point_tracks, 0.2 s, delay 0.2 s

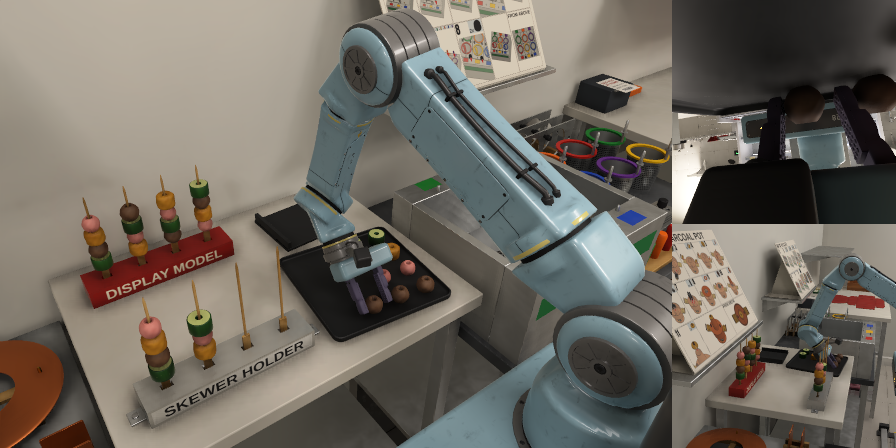R 49 139 933, 37 93 0, 82 -32 47, 41. Base. Camera 669, 0 -82 -57
0: (338.0, 239.0, 0.933)
1: (349.3, 311.7, 0.919)
2: (377.7, 297.7, 0.947)
base: (0.000, 0.000, 0.000)

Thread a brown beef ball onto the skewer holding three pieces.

0: (338.0, 238.7, 0.932)
1: (352.7, 309.7, 0.921)
2: (374.5, 299.0, 0.943)
